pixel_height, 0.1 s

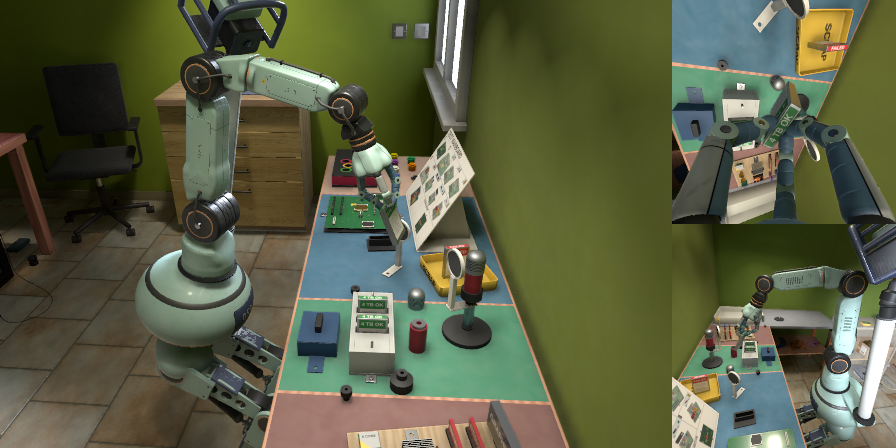R 113 547 1100, 36 93 -10, 85 -38 -36, 8, tips 0 -17 145, 7 7 143, -6 7 143. Base. Camera 820, -1 48 88, 100 2 0

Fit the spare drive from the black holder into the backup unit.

R383217264512541501512t500532479i487474482m510475485 B500500500
